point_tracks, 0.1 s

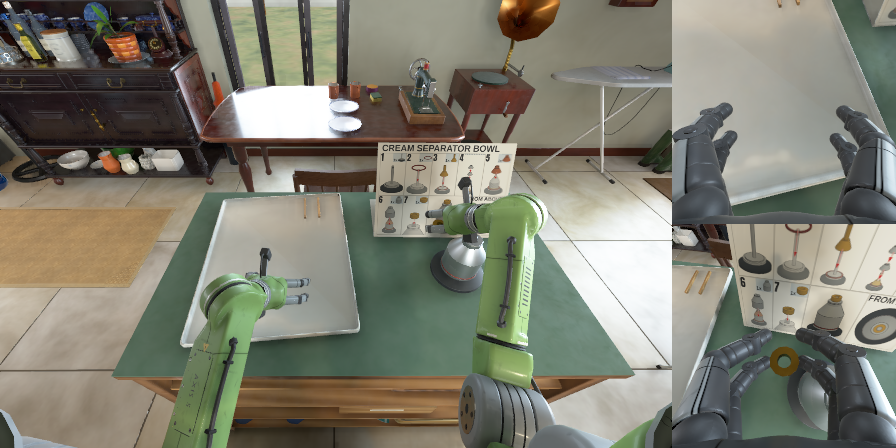R 272 -13 723, -15 -1 99, 98 -14 14, 25, tips 19 -20 146, 18 21 146, -18 23 147, -18 -23 147. L -140 152 680, 9 11 99, 99 10 -10, 116, tips 19 66 147, 18 -66 147, -18 -66 147, -18 66 146. Base. Camera 692, 0 -70 -72
0: (466.8, 217.6, 0.604)
1: (430.5, 219.5, 0.720)
2: (446.5, 217.0, 0.726)
3: (0.019, -0.020, 0.146)
4: (0.018, 0.021, 0.146)
5: (-0.018, 0.023, 0.147)
6: (-0.018, -0.023, 0.147)
10: (261.1, 291.5, 0.561)
11: (305.4, 288.0, 0.673)
12: (251.9, 281.5, 0.687)
13: (0.019, 0.066, 0.147)
14: (0.018, -0.066, 0.147)
15: (-0.018, -0.066, 0.147)
16: (-0.018, 0.066, 0.146)
base: (0.000, 0.000, 0.000)

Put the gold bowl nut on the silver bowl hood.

0: (496.5, 218.1, 0.581)
1: (453.9, 220.3, 0.696)
2: (470.3, 217.7, 0.703)
3: (0.019, -0.021, 0.146)
5: (-0.018, 0.009, 0.143)
6: (-0.018, -0.009, 0.142)
10: (261.2, 291.5, 0.561)
11: (305.4, 288.0, 0.673)
12: (251.9, 281.5, 0.686)
16: (-0.018, 0.066, 0.147)
